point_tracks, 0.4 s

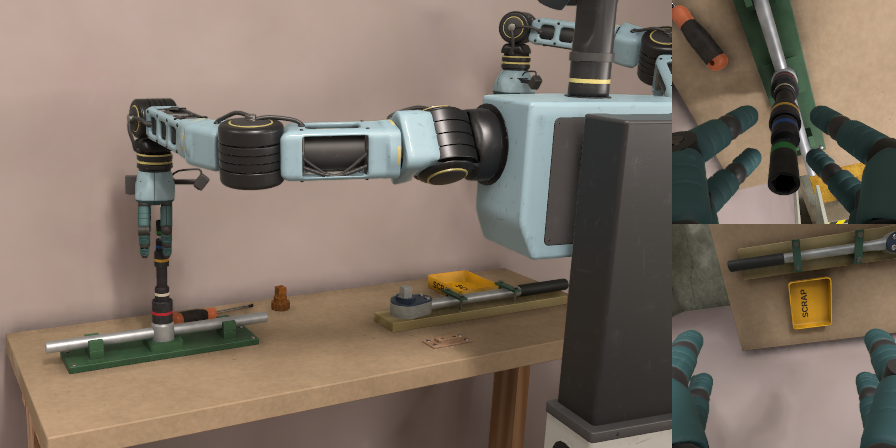R 376 -197 1794, -3 97 22, -93 5 -36, 112, tips 19 -66 131, 19 66 131, -19 66 131, -19 -66 131. L -312 37 1444, -3 97 23, 19 23 -96, 36, tips 19 26 131, 19 -26 131, -19 -26 131, -19 26 131. Base. Camera 568, 3 -97 -23
0: (513.8, 75.3, 1.767)
1: (535.3, 131.3, 1.817)
2: (482.9, 132.1, 1.770)
3: (0.019, -0.066, 0.131)
4: (0.019, 0.066, 0.131)
5: (-0.019, 0.066, 0.131)
6: (-0.019, -0.066, 0.131)
10: (154.0, 176.3, 1.417)
11: (154.8, 248.6, 1.418)
12: (155.4, 240.4, 1.471)
13: (0.019, 0.026, 0.131)
14: (0.019, -0.026, 0.131)
15: (-0.019, -0.026, 0.131)
16: (-0.019, 0.026, 0.131)
base: (0.000, 0.000, 0.000)

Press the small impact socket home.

0: (513.7, 75.3, 1.767)
1: (535.3, 131.3, 1.817)
2: (482.8, 132.1, 1.770)
10: (154.2, 198.7, 1.426)
11: (154.9, 270.6, 1.426)
12: (155.5, 261.6, 1.480)
13: (0.019, 0.027, 0.131)
16: (-0.019, 0.025, 0.131)
